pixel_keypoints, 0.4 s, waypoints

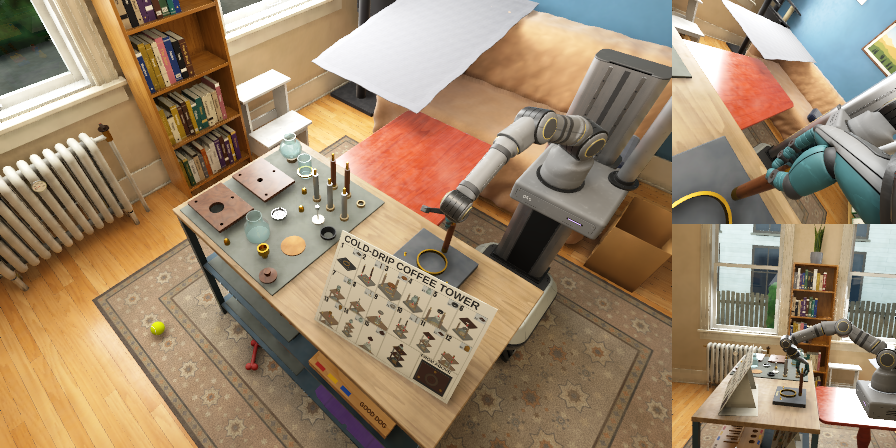R 350 2 1203, 1 65 76, 52 -65 56, 5, tips 18 31 103, 18 45 104, 4 52 106. Base. Camera 1063, -1 -66 -75

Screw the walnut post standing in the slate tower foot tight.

R621458500611501502613497498t493507498i500494498m500486494 B500500500
